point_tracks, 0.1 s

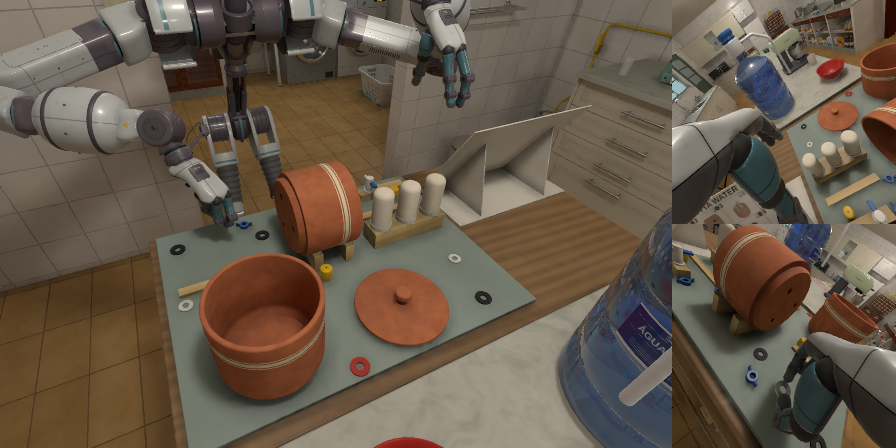R -292 -5 926, -1 77 64, 75 43 -51, 11, tips 24 35 134, 26 78 136, 8 55 82. L 229 -314 858, -2 77 64, -44 -58 68, 119, tips 21 14 152, 30 -130 154, 6 -130 154. Base. Camera 656, 2 -77 -64
0: (208.5, 180.9, 0.849)
1: (215.0, 218.5, 0.934)
2: (222.3, 223.8, 0.918)
3: (0.024, 0.035, 0.134)
4: (0.026, 0.078, 0.136)
5: (0.008, 0.055, 0.082)
10: (444.5, 30.9, 0.781)
11: (416.1, 78.3, 0.905)
12: (453.2, 98.3, 0.810)
13: (0.021, 0.014, 0.152)
14: (0.030, -0.130, 0.154)
15: (0.006, -0.130, 0.154)
base: (0.000, 0.000, 0.000)

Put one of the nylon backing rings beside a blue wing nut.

0: (213.7, 183.3, 0.879)
1: (220.4, 220.6, 0.960)
2: (225.0, 223.9, 0.950)
3: (0.024, 0.038, 0.133)
4: (0.026, 0.075, 0.135)
10: (444.6, 31.1, 0.781)
11: (416.1, 78.4, 0.905)
12: (453.3, 98.6, 0.810)
